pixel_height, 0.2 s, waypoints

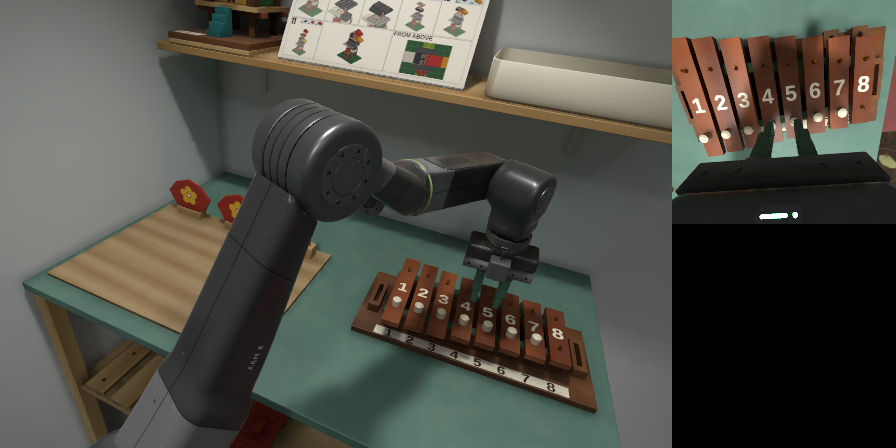R 317 472 568, 5 100 7, 92 -2 -40, 28. Base. Camera 606, 5 51 86, 100 -9 0

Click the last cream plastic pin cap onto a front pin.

R455290127504502497500
